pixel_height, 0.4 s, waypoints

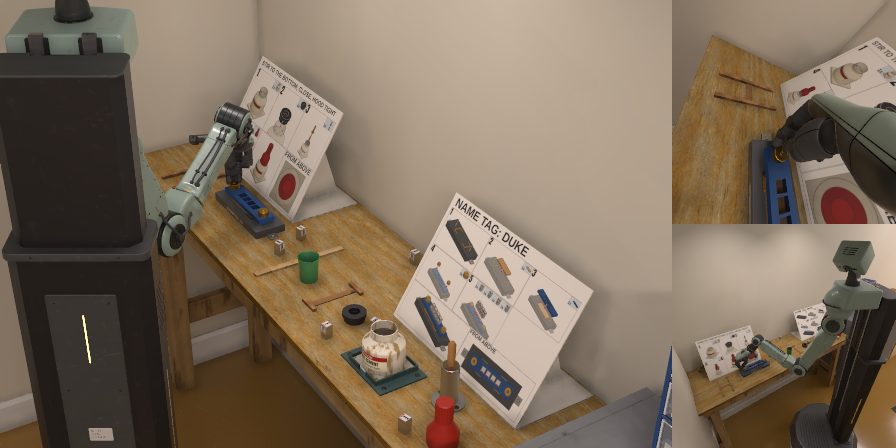R -263 1308 2391, 0 100 2, -1 -2 100, 0, tips 17 70 141, 30 63 150, 9 76 154, -14 49 75. Base. Camera 1366, 0 52 86, 100 0 0

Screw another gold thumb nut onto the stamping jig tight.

R233181058499500500532t504456508i501516500m500506496r500500505 B500500500
